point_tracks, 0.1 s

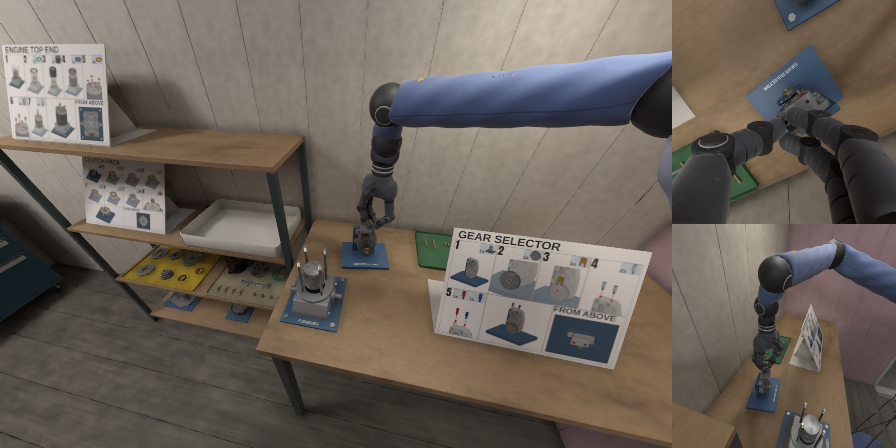R 129 -5 743, -1 79 61, -73 -42 53, 0, tips 0 -9 176, 15 12 178, -15 5 176. Base. Camera 1452, 0 -79 -62
0: (378.5, 189.7, 0.669)
1: (376.4, 222.9, 0.738)
2: (371.4, 220.3, 0.748)
3: (0.000, -0.009, 0.176)
4: (0.015, 0.012, 0.178)
5: (-0.015, 0.005, 0.176)
base: (0.000, 0.000, 0.000)

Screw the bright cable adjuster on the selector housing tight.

0: (379.0, 189.9, 0.666)
1: (376.2, 223.5, 0.733)
2: (372.4, 220.1, 0.747)
3: (0.000, -0.010, 0.176)
4: (0.015, 0.013, 0.178)
5: (-0.015, 0.006, 0.176)
